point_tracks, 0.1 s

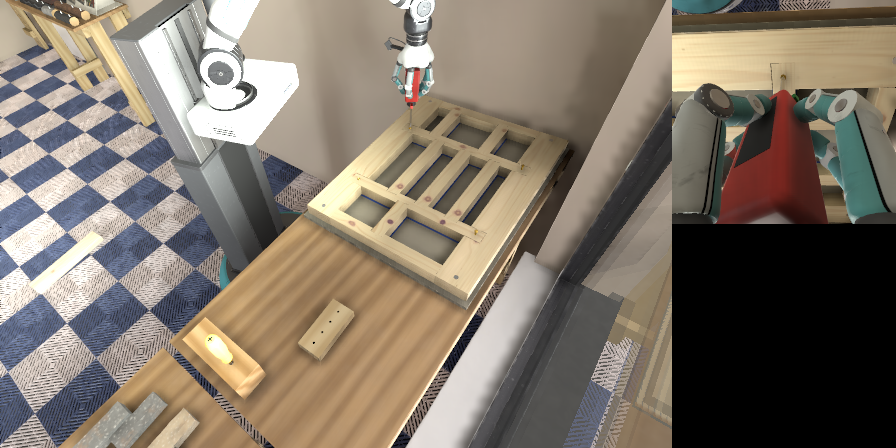R 245 -425 1226, 9 65 75, 99 1 -13, 39, tips 0 -30 147, 24 -7 145, 14 21 146, -16 21 146, -27 -11 146. Base. Camera 900, -11 -63 -77
0: (415.0, 50.9, 1.136)
1: (403.1, 88.7, 1.230)
2: (422.0, 88.0, 1.222)
3: (0.000, -0.030, 0.147)
4: (0.024, -0.007, 0.145)
5: (0.014, 0.021, 0.146)
6: (-0.016, 0.021, 0.146)
7: (-0.027, -0.011, 0.146)
base: (0.000, 0.000, 0.000)

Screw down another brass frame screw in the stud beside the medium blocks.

0: (414.6, 52.2, 1.138)
1: (404.9, 89.6, 1.232)
2: (419.1, 89.3, 1.225)
3: (0.000, -0.003, 0.132)
4: (-0.004, 0.008, 0.125)
5: (0.001, -0.002, 0.132)
6: (-0.011, -0.009, 0.130)
7: (0.008, -0.011, 0.126)
